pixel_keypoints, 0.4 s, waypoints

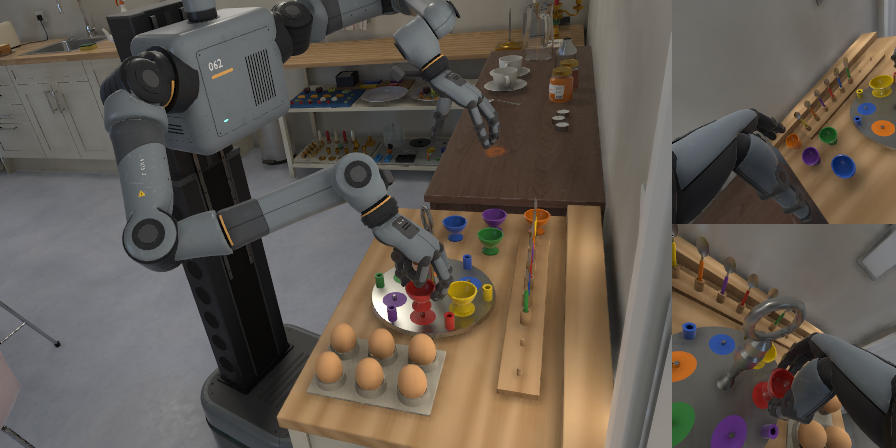R 146 103 925, 11 86 50, 81 21 -55, 43, tips 16 18 123, 26 77 124, 6 78 125, -13 42 56. L 262 -181 1120, 14 85 50, -81 -19 56, 96, tips 17 13 122, 29 -106 123, 6 -107 125, -18 -107 121. Base. Camera 655, -14 -85 -50

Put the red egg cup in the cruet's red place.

R582517513572598508597610517t500512498i500496499m500493498r500500500 L622285500 B500500500
